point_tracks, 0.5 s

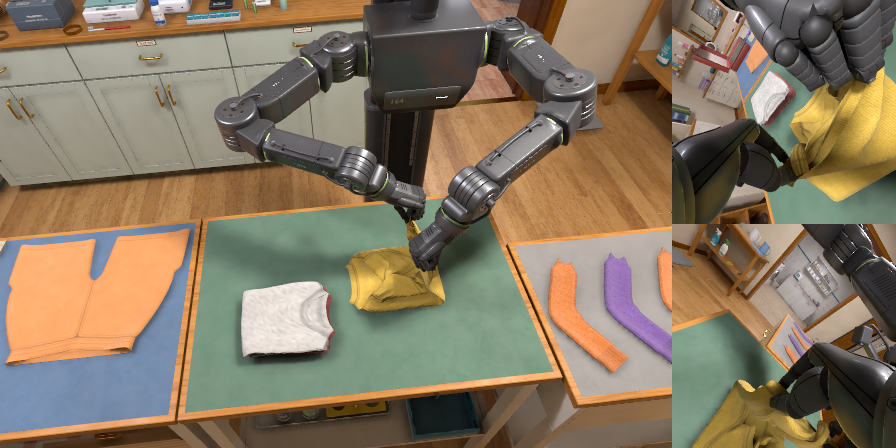R 172 -15 986, 22 70 68, 97 -20 -12, 0, tips 12 28 105, 14 41 105, 5 38 53, -8 36 47, -18 35 43. L 191 89 914, 22 76 62, 97 -25 -4, 0, tips 11 -31 105, 14 -47 106, 6 -38 53, -9 -36 47, -18 -35 43. Base. Camera 1695, -4 -64 -77
0: (405.5, 175.2, 0.904)
1: (407.2, 217.3, 0.987)
2: (416.0, 215.5, 0.984)
3: (0.012, 0.028, 0.105)
4: (0.014, 0.041, 0.105)
5: (0.005, 0.038, 0.053)
6: (-0.008, 0.036, 0.047)
7: (-0.018, 0.035, 0.043)
10: (421.2, 221.9, 0.840)
11: (431.5, 264.4, 0.914)
12: (422.2, 266.7, 0.914)
13: (0.011, -0.031, 0.105)
14: (0.014, -0.047, 0.106)
15: (0.006, -0.038, 0.053)
16: (-0.009, -0.036, 0.047)
17: (-0.018, -0.035, 0.043)
base: (0.000, 0.000, 0.000)

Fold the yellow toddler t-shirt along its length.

0: (376.3, 185.9, 0.919)
1: (383.4, 225.7, 1.002)
2: (392.0, 223.6, 0.999)
3: (0.015, 0.049, 0.097)
4: (0.018, 0.023, 0.096)
5: (0.005, 0.037, 0.053)
6: (-0.009, 0.037, 0.047)
10: (393.1, 230.9, 0.853)
11: (408.1, 271.5, 0.926)
12: (399.0, 274.1, 0.927)
13: (0.015, -0.050, 0.097)
14: (0.017, -0.028, 0.097)
